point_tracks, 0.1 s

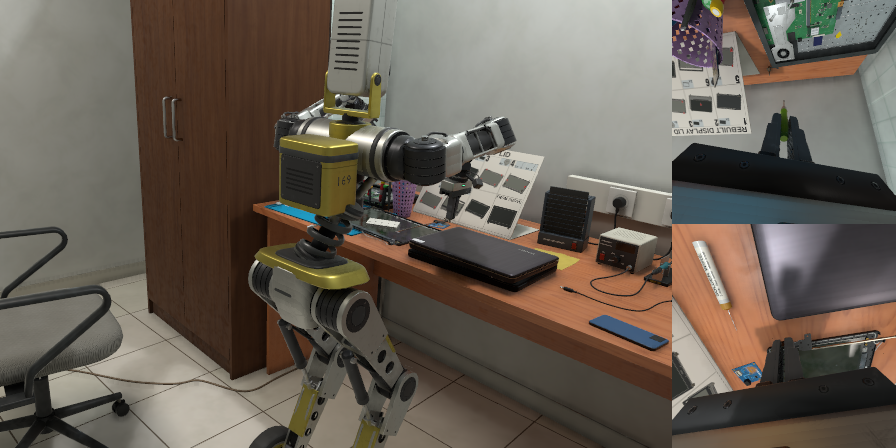R 368 -28 1827, -11 93 35, -70 17 -69, 4. L 159 -343 2144, 59 54 60, -39 -45 80, 10. Base. Camera 1320, 4 -96 -29
0: (456.7, 178.4, 1.785)
1: (451.7, 213.5, 1.835)
2: (447.5, 214.8, 1.819)
10: (359.1, 111.0, 2.073)
11: (375.3, 130.8, 2.157)
12: (379.0, 133.4, 2.132)
base: (0.000, 0.000, 0.000)

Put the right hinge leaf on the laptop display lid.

0: (456.8, 177.4, 1.784)
1: (451.5, 212.7, 1.833)
2: (448.0, 213.7, 1.819)
10: (359.1, 111.0, 2.073)
11: (375.9, 131.2, 2.152)
12: (378.4, 132.9, 2.136)
